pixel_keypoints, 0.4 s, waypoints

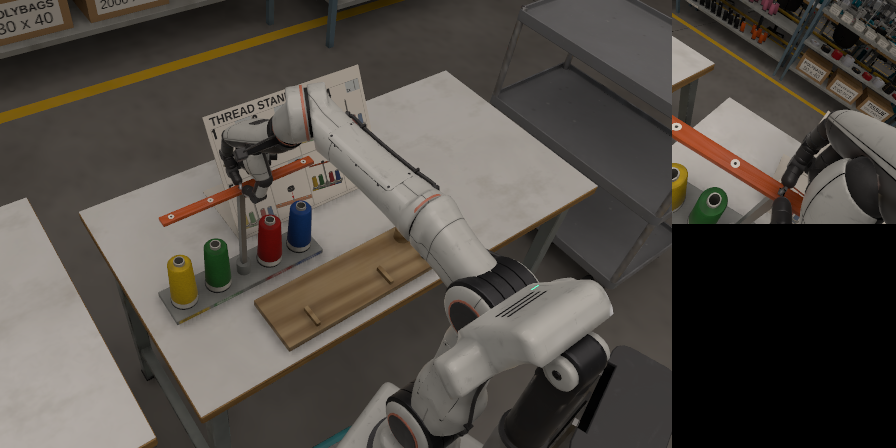R -179 -65 1206, -15 72 68, -61 -61 51, 4, tips 25 50 154, 25 85 156, 9 64 90, -15 61 80, -31 59 72. Base. Camera 1890, 8 -67 -74

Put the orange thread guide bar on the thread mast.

R411374500412457498403441502t500492500i499508500m500499502r500499502l500499502 B500500500
